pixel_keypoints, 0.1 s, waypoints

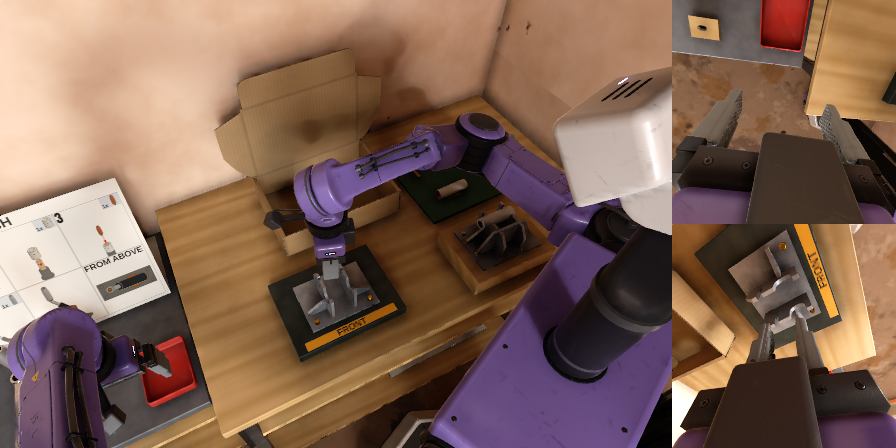R -12 76 829, 3 61 79, 13 78 -61, 28. L -322 247 706, 4 49 87, 92 -36 17, 94. Base. Camera 860, -4 -61 -79

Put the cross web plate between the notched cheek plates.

R510472522512517519510549520 L260705501332708502261753500 B500500500
